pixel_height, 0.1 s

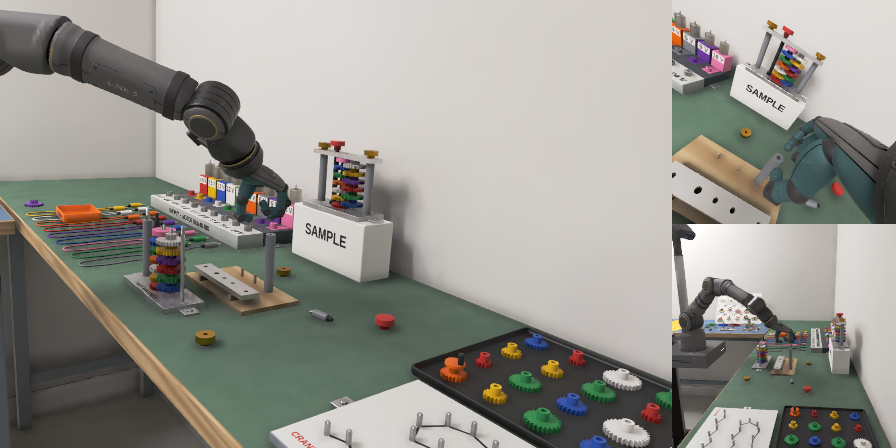R -109 205 905, -13 96 24, 84 -2 55, 16, tips 14 19 91, 14 60 92, 5 36 62. Base. Camera 333, 1 22 98, 100 -7 0

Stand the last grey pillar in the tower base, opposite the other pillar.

R270224125499509499501t500500500i500500500m500500500 B500500500
